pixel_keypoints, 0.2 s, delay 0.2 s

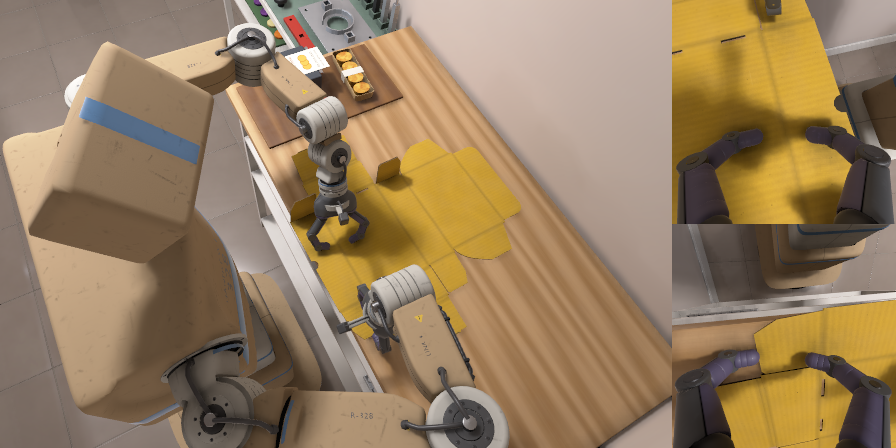R 71 206 944, -10 34 94, -35 -89 28, 48, tips 0 -34 132, 0 30 130. L 9 51 1018, 9 82 57, -96 23 -18, 44, tips 0 31 129, 0 -30 129. Base. Camera 936, 6 -44 -90

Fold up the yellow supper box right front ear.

R549638459535648479527609460t500506499i500500500 L498469508488539507517529508t500499504i500498504 B500500500
